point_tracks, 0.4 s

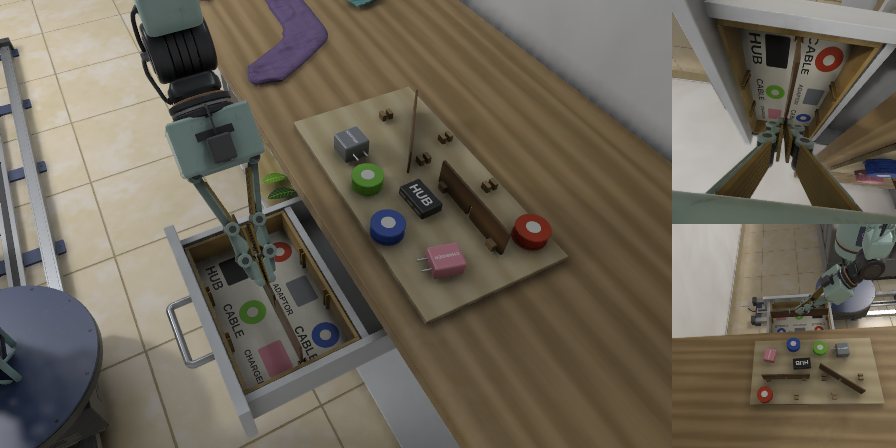R -113 68 784, 31 93 17, 89 -35 29, 3. Base. Camera 755, 0 -63 -78
0: (232.6, 193.4, 0.764)
1: (253.2, 271.1, 0.781)
2: (267.1, 265.5, 0.788)
base: (0.000, 0.000, 0.000)

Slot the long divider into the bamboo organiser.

0: (234.9, 205.2, 0.784)
1: (255.9, 280.3, 0.803)
2: (267.9, 275.3, 0.808)
